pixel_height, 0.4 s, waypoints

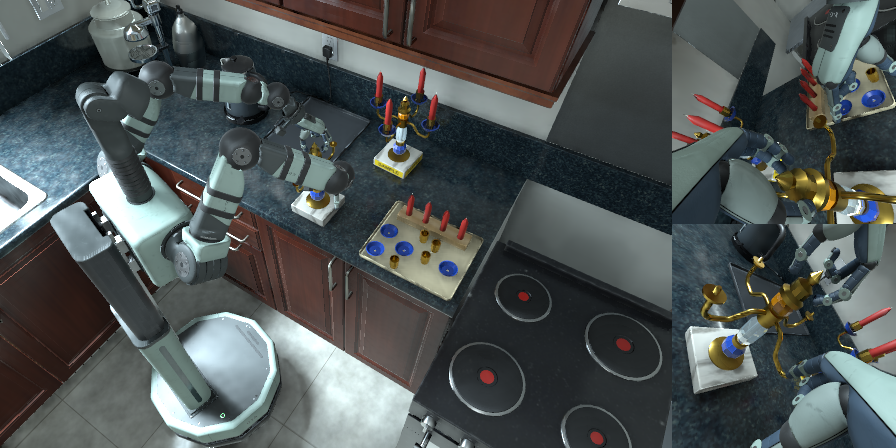R -9 1007 910, 0 100 0, 6 0 100, 61, tips 13 -11 103, 13 88 104, 5 37 62, -9 34 55. L -76 944 1033, -3 100 -4, -99 -3 -11, 38, tips 12 -14 104, 20 -65 105, 5 -65 105, -8 -34 56. Base. Camera 1212, -1 78 62, 100 1 0

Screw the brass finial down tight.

R337192204500500500501t500500499i500500500m500500500r500500500 L314149260500504500499t500499500i501500500m500500500r500500500 B500500500
